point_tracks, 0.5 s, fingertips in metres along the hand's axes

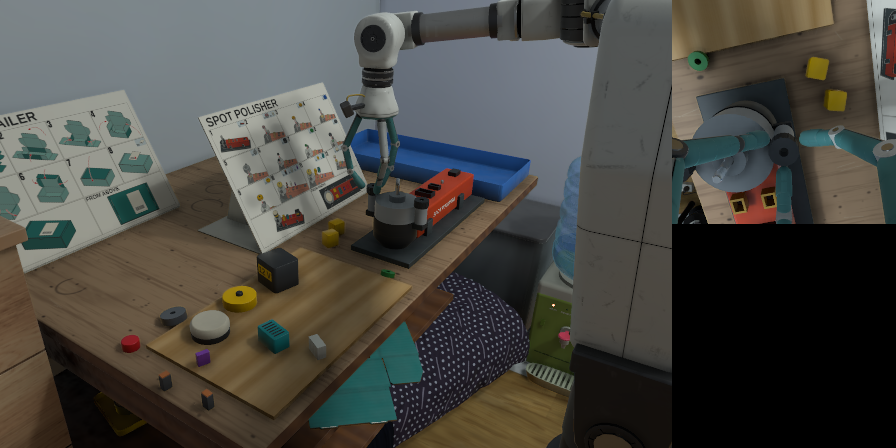R 77 -81 1130, -1 90 44, -23 -42 87, 33, tips 0 -22 199, 20 12 199, -20 12 199. Base. Camera 1297, 0 -90 -44
0: (374.7, 126.5, 1.078)
1: (376.4, 188.4, 1.107)
2: (368.8, 179.0, 1.153)
3 thumb: (0.000, -0.022, 0.199)
4 index: (0.020, 0.012, 0.199)
5 middle: (-0.020, 0.012, 0.199)
base: (0.000, 0.000, 0.000)

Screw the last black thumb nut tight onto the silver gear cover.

0: (374.6, 127.9, 1.080)
1: (380.0, 187.5, 1.119)
2: (364.9, 182.4, 1.144)
3 thumb: (0.000, -0.015, 0.200)
4 index: (0.014, 0.008, 0.199)
5 middle: (-0.014, 0.008, 0.200)
